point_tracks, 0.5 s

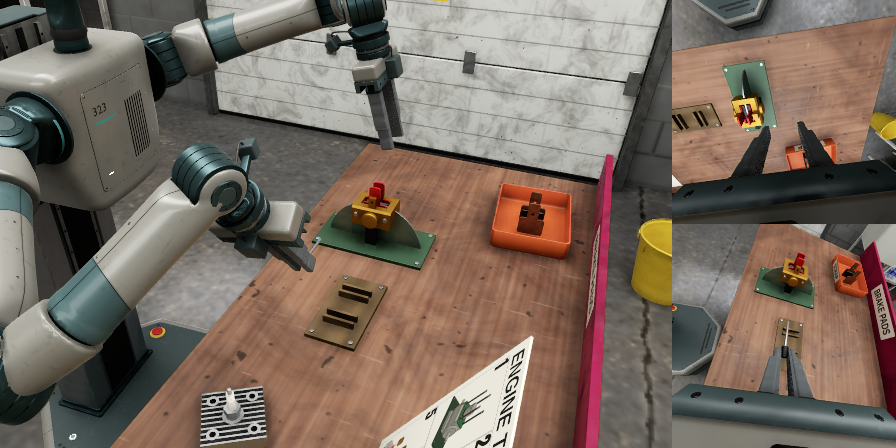R -52 59 888, 37 43 82, 90 5 -43, 11. L 112 -174 1145, 24 84 48, 39 -54 75, 50. Base. Camera 695, 0 -83 -56
0: (264.7, 228.4, 0.790)
1: (292.6, 260.1, 0.895)
2: (310.3, 261.6, 0.882)
10: (378.3, 78.1, 1.087)
11: (396.3, 128.6, 1.171)
12: (385.1, 143.6, 1.118)
base: (0.000, 0.000, 0.000)

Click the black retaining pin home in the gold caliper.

0: (313.3, 204.1, 0.894)
1: (336.0, 234.8, 0.997)
2: (346.5, 235.5, 0.989)
10: (378.8, 63.0, 1.166)
11: (412.8, 100.3, 1.266)
12: (392.3, 130.3, 1.158)
